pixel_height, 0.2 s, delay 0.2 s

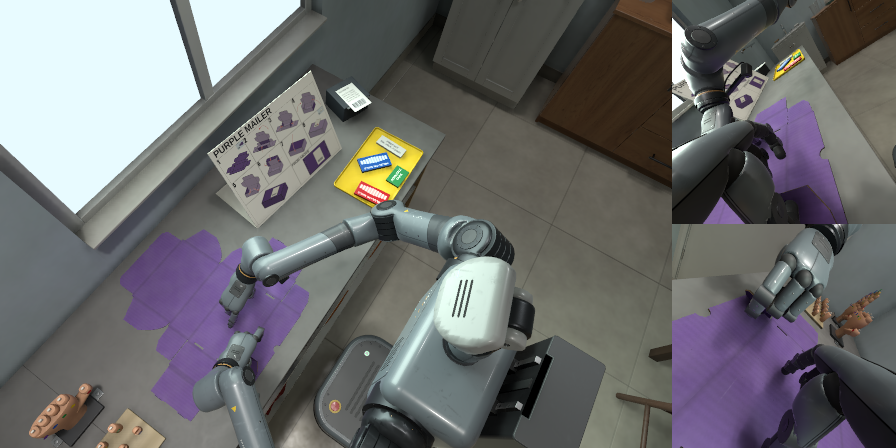R -201 1217 322, -11 99 4, -54 -3 -84, 69, tips 17 -12 122, 29 103 124, 6 44 75, -13 40 67. L -154 1190 195, 4 99 11, -26 12 -96, 32, tips 17 -13 109, 27 -80 111, 6 -44 75, -13 -40 67. Camera 1232, 6 90 44, 100 -6 0

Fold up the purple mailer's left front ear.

R240307000501501498485t506519505i499485503m500500500r500500500 L254347014500500500499t501499500i501500501m500500500r500500500
